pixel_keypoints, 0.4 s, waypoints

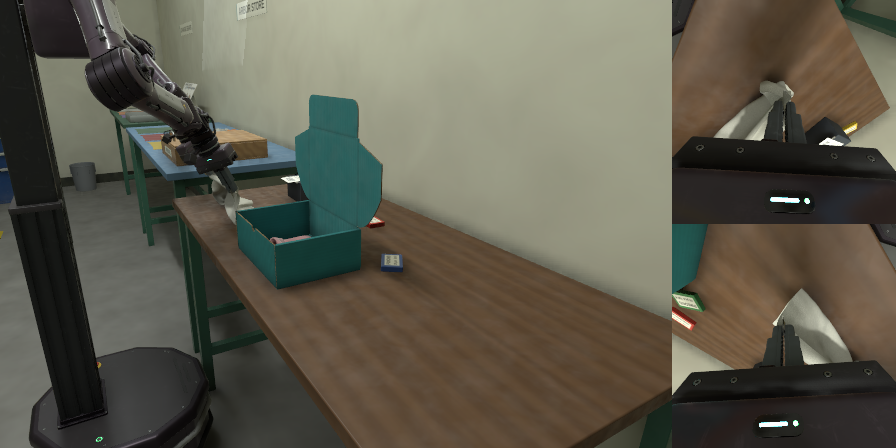R -297 -104 1299, 37 78 50, -91 21 35, 2. L -420 -177 1512, 38 79 48, 37 -61 70, 3. Base. Camera 446, 0 -94 -33

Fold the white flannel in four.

R364415500388469499383471497 L345393499368436502362444497 B500500500
